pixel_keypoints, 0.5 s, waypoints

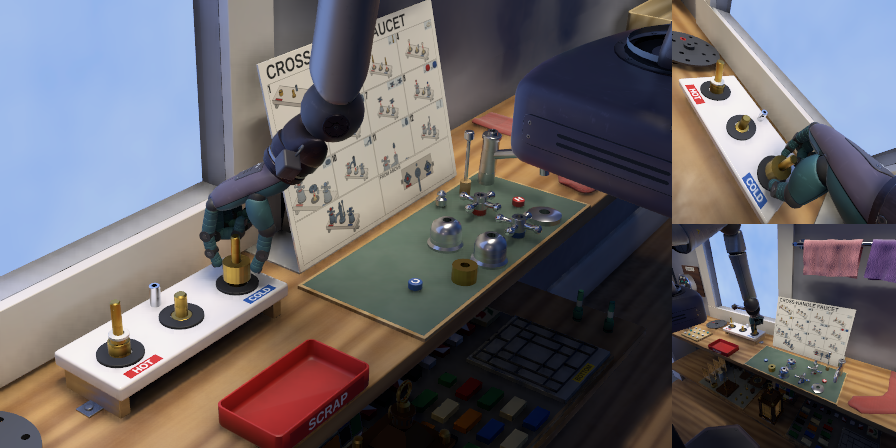R -127 46 1297, -4 92 39, -98 -12 18, 23, tips 16 21 124, 14 73 126, 6 45 69, -10 41 62, -22 41 56. Base. Camera 734, 1 -88 -47

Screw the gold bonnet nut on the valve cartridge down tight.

R401421500411554501391550499t481513499i518488499m500500499r500500500l500500500 B500500500
